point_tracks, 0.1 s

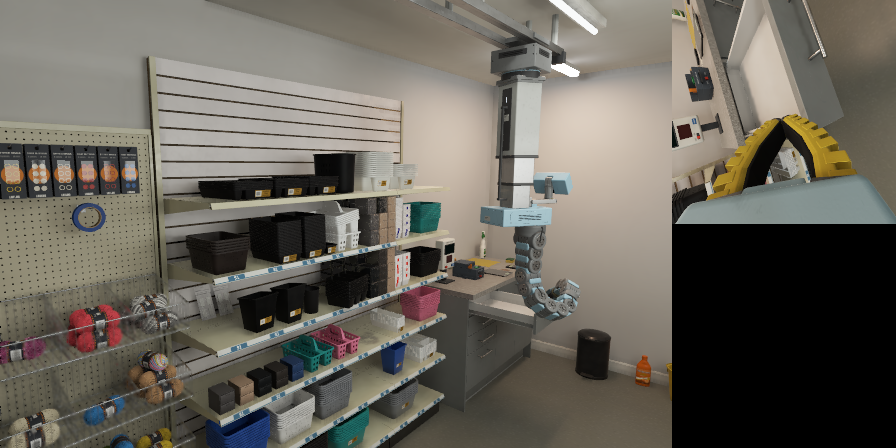R 1343 498 2768, -13 54 83, 44 78 -44, 0. Base. Camera 1051, -1 -99 -13
0: (554.2, 292.8, 2.669)
1: (542.8, 299.1, 2.773)
2: (544.8, 301.7, 2.764)
base: (0.000, 0.000, 0.000)

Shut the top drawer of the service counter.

0: (555.6, 296.4, 2.671)
1: (543.8, 302.3, 2.776)
2: (545.9, 305.1, 2.767)
